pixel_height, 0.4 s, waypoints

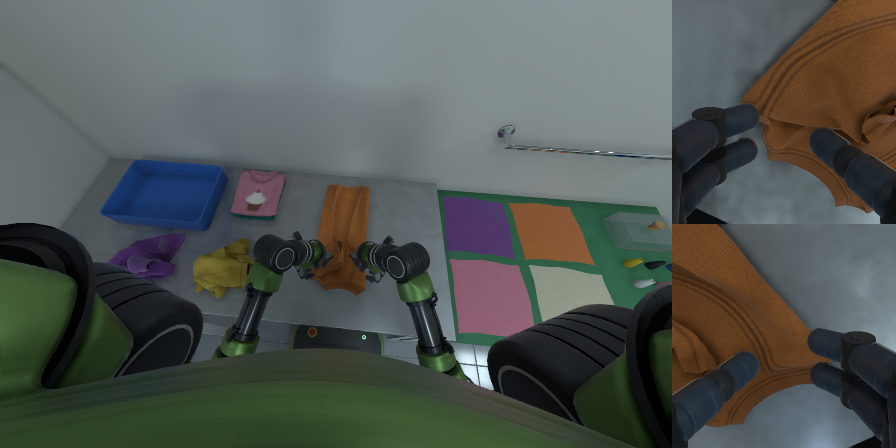R 89 712 216, -6 100 1, 77 6 -64, 30, tips 0 -24 145, 12 22 146, -12 23 146. L -61 716 222, 7 100 -1, 87 -6 49, 30, tips 0 24 145, 12 -23 147, -12 -23 147. Base. Head 5 62. Camera 784, 0 88 47, 100 0 0

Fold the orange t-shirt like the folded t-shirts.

R360278063499504499501t500500500i500500500m500500500 L313269064500499502499t500500500i500501499m500500500 B500500500
